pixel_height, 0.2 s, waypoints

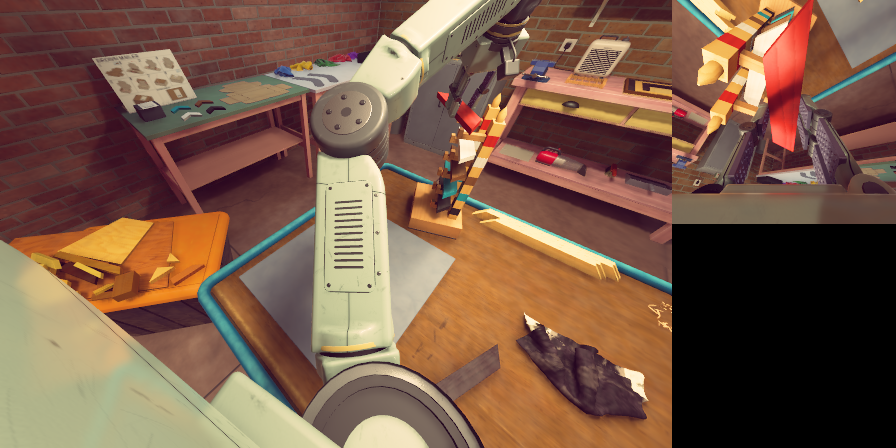R 299 180 571, 8 92 38, -99 11 -5, 36. Base. Head 29 46. Camera 562, 0 72 70, 100 0 0

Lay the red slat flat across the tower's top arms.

R468101382499518506465 B500500500
